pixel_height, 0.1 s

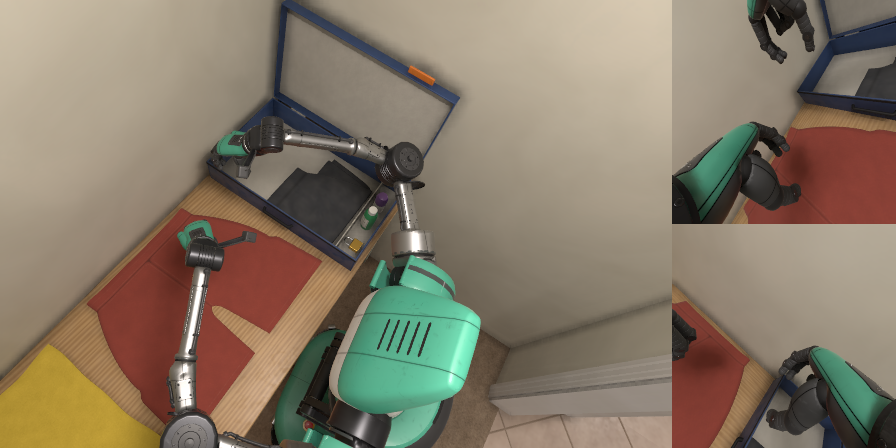R -142 928 593, -1 100 0, -92 -1 40, 53, tips 15 13 125, 23 81 125, 6 81 126, -10 40 66, -21 40 59. L -189 1001 403, 0 100 1, 44 1 -90, 49, tips 15 -15 124, 24 -78 125, 6 -79 126, -10 -40 66, -22 -39 60. Base. Camera 1265, 12 89 43, 99 -14 0

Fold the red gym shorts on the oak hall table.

R233168337500500500500t500500500i500500500m500500500r500500500l500500500 L208245265500500500499t500500500i500500500m500500500r500500500l501500499 B513502518
